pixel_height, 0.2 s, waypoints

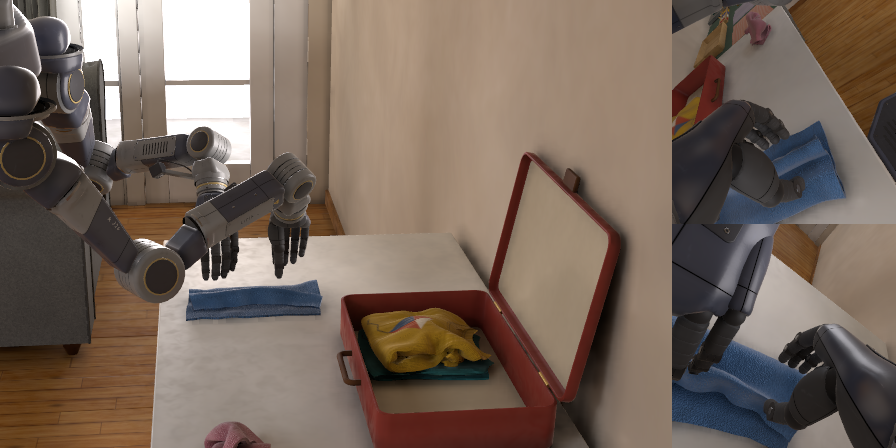R -92 780 1856, -3 100 -3, -5 3 100, 49, tips 15 17 124, 21 81 126, 4 82 125, -12 81 121, -28 83 109. L -228 782 1843, -2 100 -7, -21 6 97, 50, tips 16 -16 124, 21 -80 125, 4 -82 125, -13 -82 122, -28 -83 109. Base. Camera 858, 1 35 94, 100 -2 0

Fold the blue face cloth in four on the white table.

R275264076500499501497t499499500i500496500m500495500r500496500l500496500 L206267073499502501496t500500500i500503500m500505500r500505500l500504500 B500500500
